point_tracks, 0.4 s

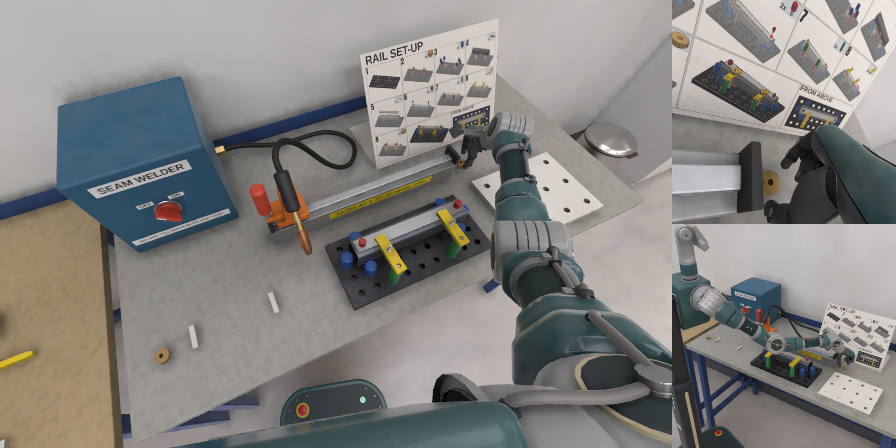R 368 -190 879, 1 51 86, 11 -85 51, 25, tips 15 19 125, 15 74 125, 6 43 74, -10 40 66, -21 39 59. Base. Head -9 59. Camera 701, 0 -51 -86
0: (480.6, 123.3, 0.776)
1: (464.9, 162.5, 0.867)
2: (463.3, 150.8, 0.890)
3: (0.015, 0.019, 0.125)
4: (0.015, 0.074, 0.125)
5: (0.006, 0.043, 0.074)
6: (-0.010, 0.040, 0.066)
7: (-0.021, 0.039, 0.059)
base: (0.000, 0.000, 0.000)
head: (-0.150, 1.035)

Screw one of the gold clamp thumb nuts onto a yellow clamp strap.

0: (478.7, 125.6, 0.783)
1: (463.3, 164.2, 0.874)
2: (461.8, 152.5, 0.897)
4: (0.015, 0.075, 0.125)
6: (-0.010, 0.041, 0.066)
